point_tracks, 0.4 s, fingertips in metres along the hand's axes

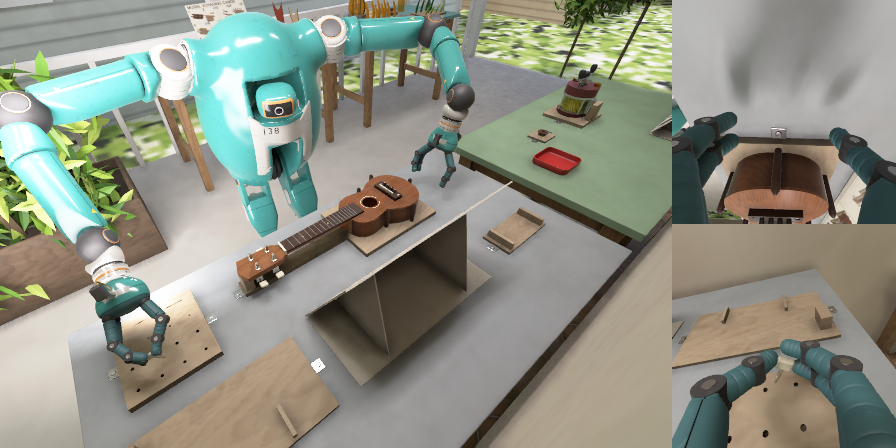R -341 232 587, 54 81 -23, -83 47 -29, 7, tips 0 -14 145, 12 5 145, -12 15 147. L 294 -155 1018, -21 81 54, 58 55 -60, 89, tips 0 54 145, 12 -53 147, -12 -53 147. Base. Camera 646, -3 -73 -68
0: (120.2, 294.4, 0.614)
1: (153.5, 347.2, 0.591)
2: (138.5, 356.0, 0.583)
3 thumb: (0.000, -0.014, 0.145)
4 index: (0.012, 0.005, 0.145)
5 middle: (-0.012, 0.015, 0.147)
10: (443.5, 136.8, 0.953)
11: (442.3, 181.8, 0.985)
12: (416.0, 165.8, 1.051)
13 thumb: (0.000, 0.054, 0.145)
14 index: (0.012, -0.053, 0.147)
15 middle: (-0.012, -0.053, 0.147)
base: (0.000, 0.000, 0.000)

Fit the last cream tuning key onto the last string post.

0: (139.1, 267.7, 0.621)
1: (171.9, 320.9, 0.608)
2: (164.5, 325.6, 0.613)
3 thumb: (0.000, -0.011, 0.144)
5 middle: (-0.012, 0.010, 0.145)
10: (443.6, 136.8, 0.953)
11: (442.4, 181.8, 0.985)
12: (416.0, 165.8, 1.051)
